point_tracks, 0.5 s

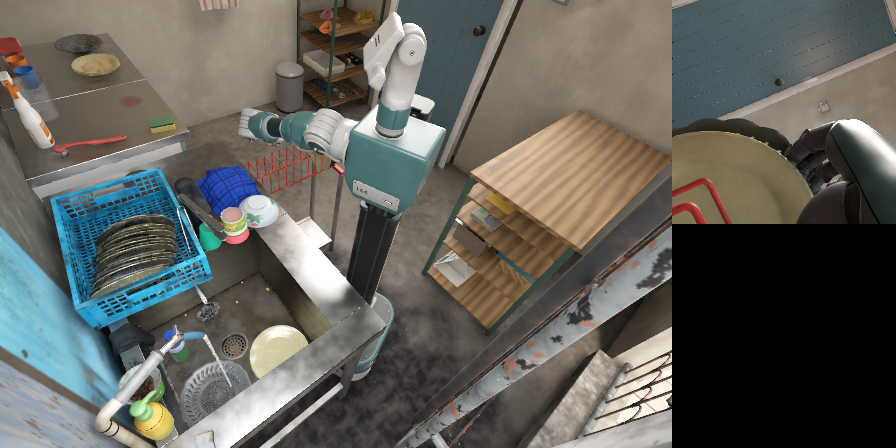R -104 -408 1626, 68 32 66, 37 -93 8, 54, tips 15 14 124, 21 84 125, 4 81 125, -13 81 122, -28 83 109. Base. Camera 1251, 9 -66 -75
0: (293.1, 121.8, 1.546)
1: (309.7, 142.3, 1.623)
2: (315.6, 127.9, 1.629)
3: (0.015, 0.014, 0.124)
4: (0.021, 0.084, 0.125)
5: (0.004, 0.081, 0.125)
6: (-0.013, 0.081, 0.122)
7: (-0.028, 0.083, 0.109)
base: (0.000, 0.000, 0.000)

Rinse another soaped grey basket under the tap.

0: (288.4, 111.8, 1.500)
1: (305.7, 133.2, 1.577)
2: (311.6, 118.7, 1.583)
3: (0.015, 0.013, 0.124)
4: (0.021, 0.081, 0.125)
6: (-0.012, 0.081, 0.122)
